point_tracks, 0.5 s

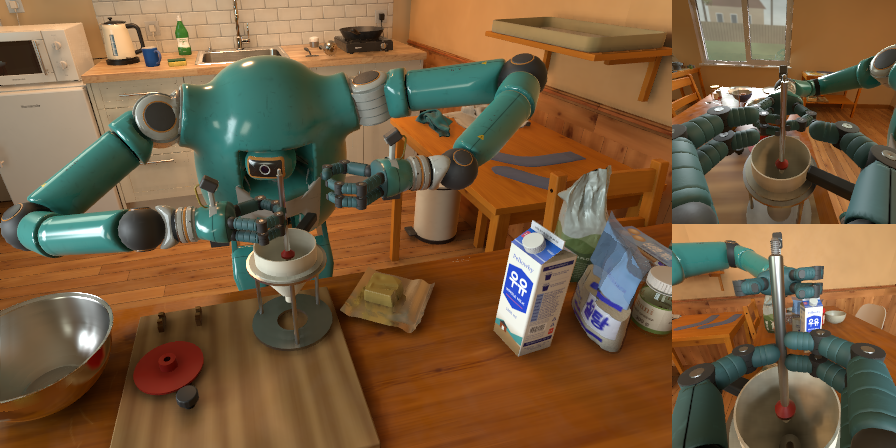R -83 -16 741, 99 -11 12, 15 50 -85, 3, tips 0 -12 129, 12 8 131, -12 8 130. L -21 -68 727, -98 12 -15, -19 -48 86, 44, tips 0 31 129, 12 -30 131, -12 -30 131. Base. Camera 609, -3 -86 -50
0: (213.3, 221.0, 0.727)
1: (285.4, 210.3, 0.751)
2: (286.2, 216.8, 0.731)
3: (0.000, -0.012, 0.129)
4: (0.012, 0.008, 0.131)
5: (-0.012, 0.008, 0.130)
10: (392.3, 174.8, 0.745)
11: (319.6, 174.8, 0.755)
12: (325.8, 190.1, 0.700)
13: (0.000, 0.031, 0.129)
14: (0.012, -0.030, 0.131)
15: (-0.012, -0.030, 0.131)
base: (0.000, 0.000, 0.000)

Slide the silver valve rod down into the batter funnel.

0: (213.2, 220.8, 0.727)
1: (285.5, 210.7, 0.749)
2: (286.2, 216.4, 0.732)
3: (0.000, -0.004, 0.124)
4: (0.012, 0.002, 0.127)
5: (-0.012, 0.000, 0.125)
10: (385.5, 174.3, 0.743)
11: (313.2, 175.6, 0.748)
12: (317.9, 188.2, 0.703)
13: (0.000, 0.025, 0.129)
14: (0.012, -0.025, 0.131)
15: (-0.012, -0.025, 0.131)
